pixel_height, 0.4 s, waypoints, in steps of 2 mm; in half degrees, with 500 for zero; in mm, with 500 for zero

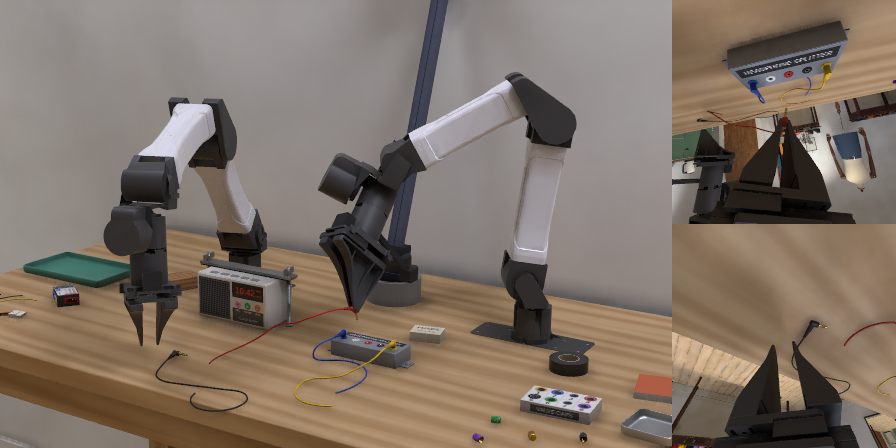R -295 600 1668, 3 98 -18, 96 2 26, 22. L 32 548 1679, -37 68 -63, 63 -32 -71, 7. Camera 1438, 0 24 97, 100 0 0

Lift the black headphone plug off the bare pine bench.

L363306442521478510493
